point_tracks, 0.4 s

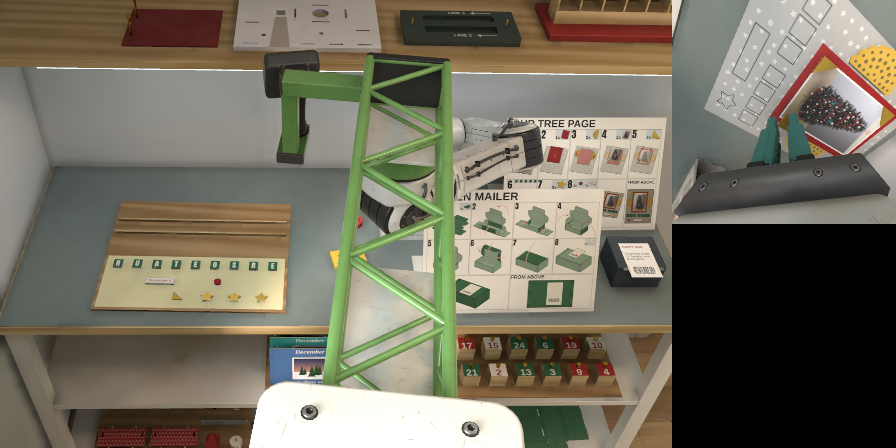R 266 -65 2075, -3 72 69, -75 -47 46, 16. Base. Camera 2225, 3 -72 -69
0: (439.2, 164.5, 1.992)
1: (439.0, 201.9, 2.067)
2: (428.2, 195.8, 2.083)
base: (0.000, 0.000, 0.000)

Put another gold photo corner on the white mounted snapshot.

0: (438.6, 167.7, 1.999)
1: (437.7, 204.5, 2.075)
2: (428.4, 199.2, 2.090)
